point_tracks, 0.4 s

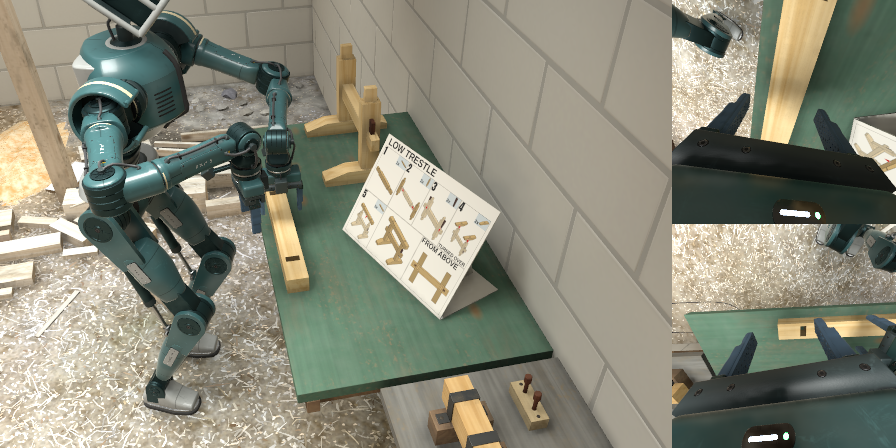R -198 -16 1624, 0 79 61, -38 -56 73, 81. L -150 -46 1906, 0 78 62, 98 -13 16, 90. Base. Camera 1220, 0 -79 -61
0: (245.7, 173.0, 1.551)
1: (256.2, 228.4, 1.587)
2: (243.6, 204.4, 1.661)
10: (277.9, 169.7, 1.831)
11: (300.0, 203.8, 1.914)
12: (260.1, 208.8, 1.897)
base: (0.000, 0.000, 0.000)

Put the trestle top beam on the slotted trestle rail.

0: (245.7, 172.9, 1.551)
1: (256.2, 228.4, 1.587)
2: (243.6, 204.3, 1.661)
10: (279.9, 187.3, 1.840)
11: (302.1, 220.6, 1.923)
12: (262.3, 225.8, 1.905)
